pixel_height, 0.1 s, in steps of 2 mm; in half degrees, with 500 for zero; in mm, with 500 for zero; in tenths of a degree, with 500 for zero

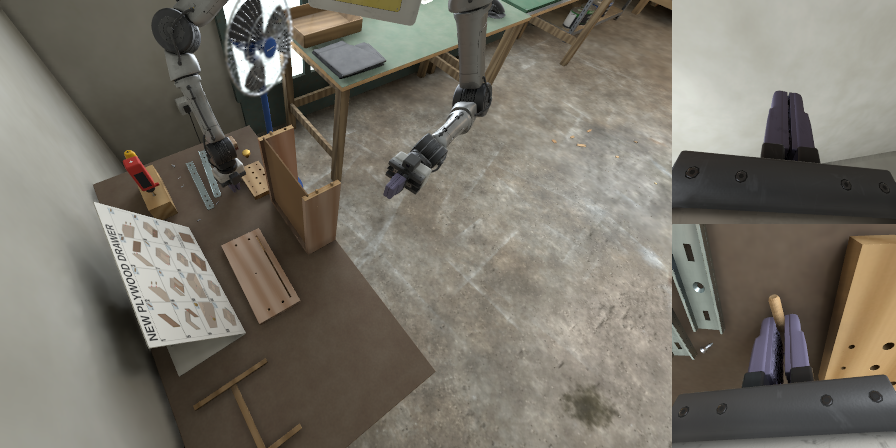R -328 898 715, 0 100 0, 73 0 68, 6. L 160 580 464, -66 0 -76, 76 0 -66, 0. Base. Camera 1700, 4 85 53, 100 -5 0

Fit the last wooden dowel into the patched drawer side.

R233179418492506501494 L389189560500500500505 B500500500
